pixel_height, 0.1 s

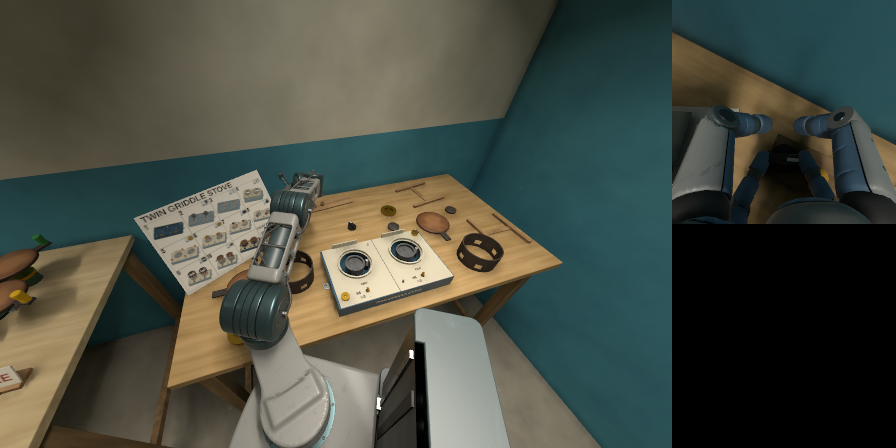R -243 672 870, -47 77 43, 88 46 15, 51, tips 0 -32 155, 29 0 154, 0 38 157, -38 0 157. Base. Head -77 42. Camera 724, 0 67 74, 100 0 0

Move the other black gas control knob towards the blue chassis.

R284203059499501500485t500500499i499500500m500489497r511500497 B500500500
